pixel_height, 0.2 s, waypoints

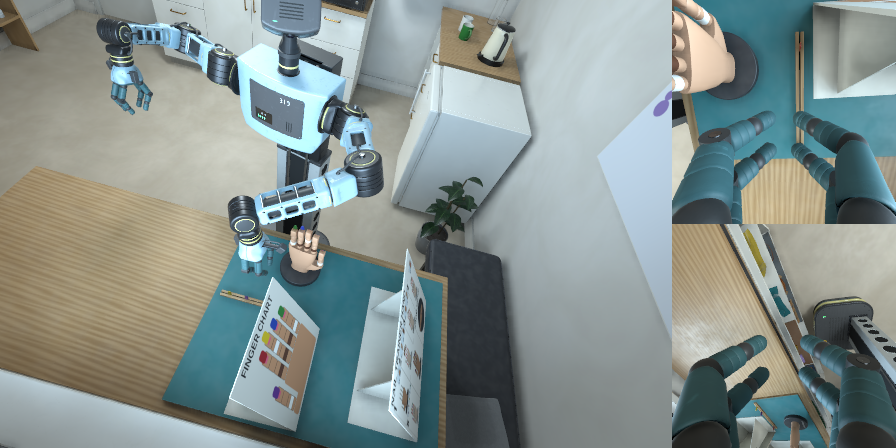R -558 760 993, 3 98 -21, 58 15 80, 31, tips 19 -24 131, 19 24 131, -19 23 131, -19 -24 131. L -82 857 486, 16 99 -3, -26 2 -97, 16, tips 18 16 131, 19 -16 131, -19 -15 131, -19 16 131. Base. Camera 1051, 12 79 60, 99 -15 0

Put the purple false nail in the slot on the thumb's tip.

R134106290500500500501t500499500i500500500m500500500r500500500 L252282128497497494499t500501500i500500500m500500500 B500500500
